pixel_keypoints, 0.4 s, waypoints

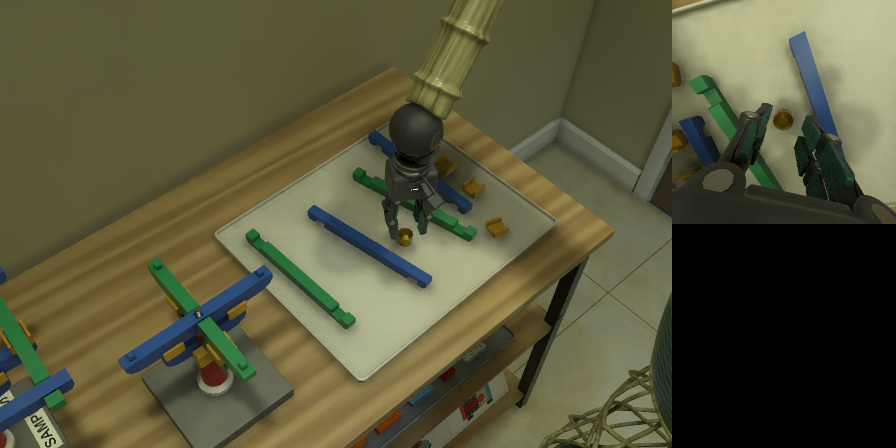R 129 -6 1395, 0 63 78, -98 16 -13, 42. Base. Camera 1147, 0 -63 -78

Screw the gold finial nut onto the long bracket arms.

R572448521584509519552517520 B500500500
